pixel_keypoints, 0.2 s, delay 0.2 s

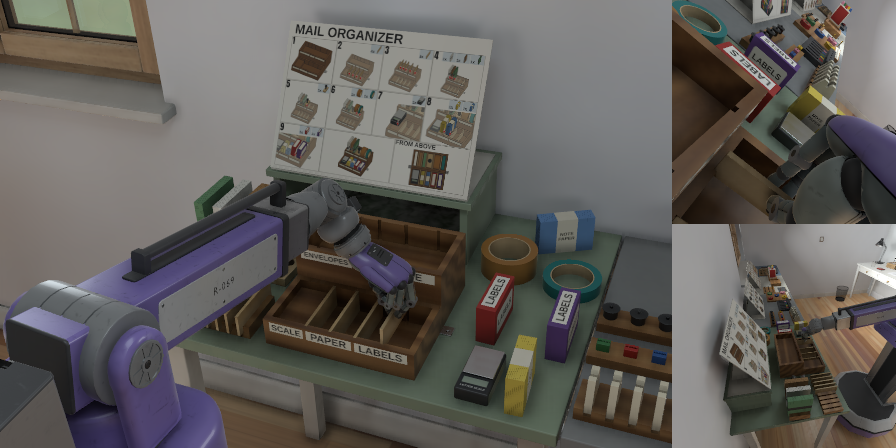R 101 143 1531, 8 84 54, 91 15 -38, 3, tips 14 39 122, 23 57 122, 6 57 122, -8 29 65, -17 31 58. Base. Camera 1822, -7 -84 -54

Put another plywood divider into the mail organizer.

R556556509553638508563641510t502506498i500497499m500497499r500500499l501500501 B500500500
